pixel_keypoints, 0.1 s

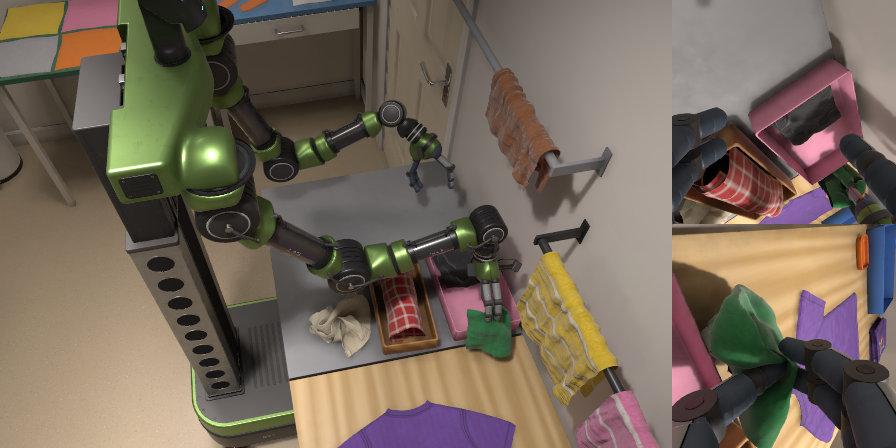R 382 224 1403, 12 99 3, -3 3 -100, 0, tips 0 -7 145, 12 5 147, -12 6 147. L 279 -112 1622, 29 86 43, 84 -1 -54, 80, tips 0 49 145, 12 -48 147, -12 -49 147. Base. Camera 1397, -3 -61 -79

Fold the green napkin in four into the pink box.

R646557507650626510652629510t500526484i500479489m500478488 L587382500
